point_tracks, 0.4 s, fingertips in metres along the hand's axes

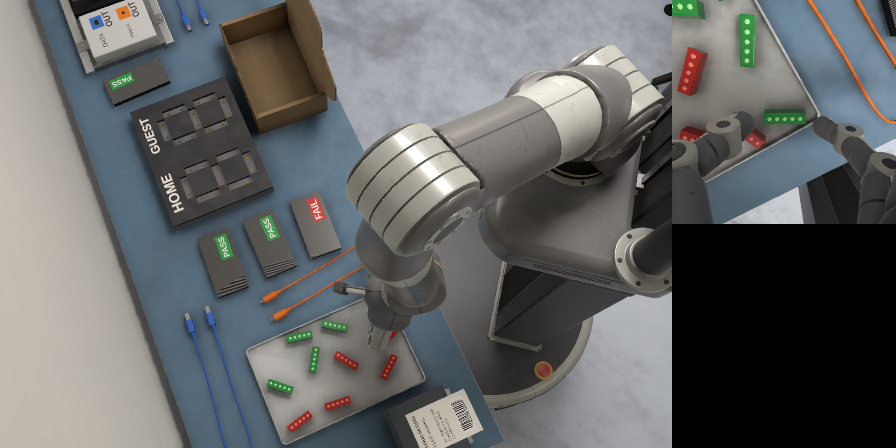R 79 156 1319, -13 26 96, 18 -94 28, 55, tips 0 -40 176, 30 122 159, 0 38 178, -30 122 159. Camera 1365, 0 -31 -95
0: (391.2, 296.9, 1.204)
1: (374.6, 327.5, 1.308)
2: (381.1, 287.6, 1.330)
3 thumb: (0.000, -0.040, 0.176)
4 index: (0.030, 0.122, 0.159)
5 middle: (0.000, 0.038, 0.178)
6 ring: (-0.030, 0.122, 0.159)

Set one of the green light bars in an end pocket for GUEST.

0: (390.8, 296.9, 1.207)
1: (374.8, 327.8, 1.311)
2: (381.3, 287.8, 1.332)
4 index: (0.030, 0.126, 0.156)
5 middle: (0.000, 0.039, 0.178)
6 ring: (-0.030, 0.126, 0.156)
